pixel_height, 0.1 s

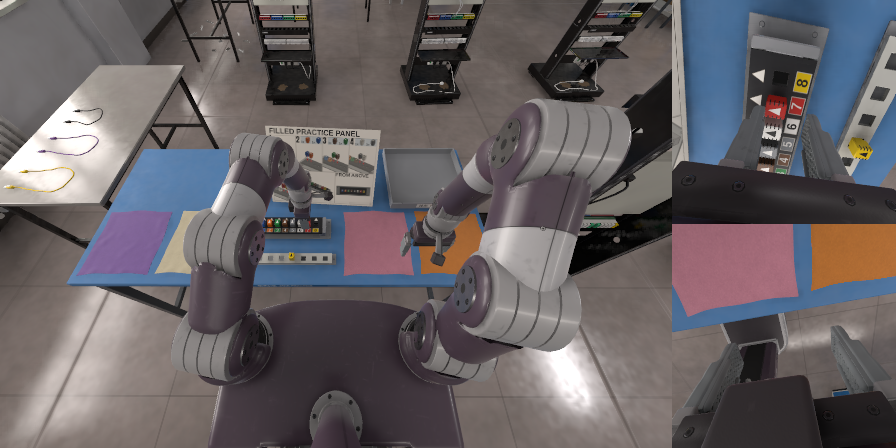R 246 653 307, 0 100 -1, 100 0 0, 94. L -112 776 485, -1 100 1, -1 1 -100, 40. Base. Camera 854, 0 85 52, 100 0 0

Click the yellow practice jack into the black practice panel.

R420249201 L301226079500500500500 B500500500
